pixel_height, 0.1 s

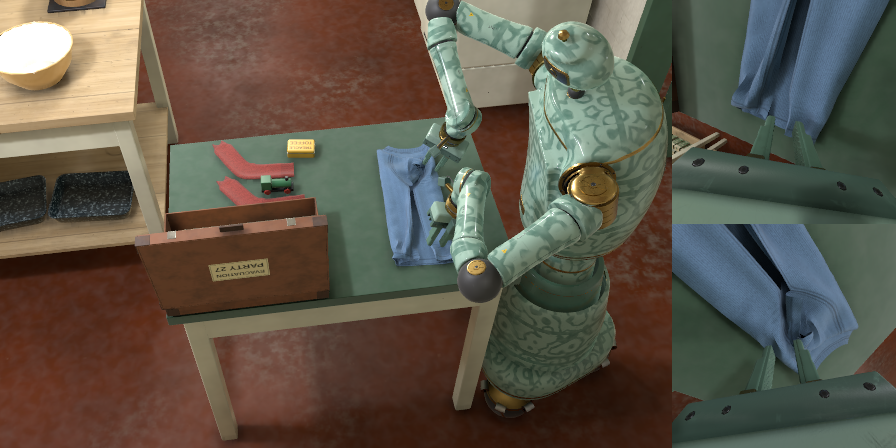R 240 1481 1450, -29 95 14, -86 -32 39, 28. L 229 1484 1177, -32 95 -4, 94 33 12, 26. Base. Camera 1542, -1 77 64, 100 2 0

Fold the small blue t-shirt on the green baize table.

R429158073495503490501 L436236069501498488500 B500500500
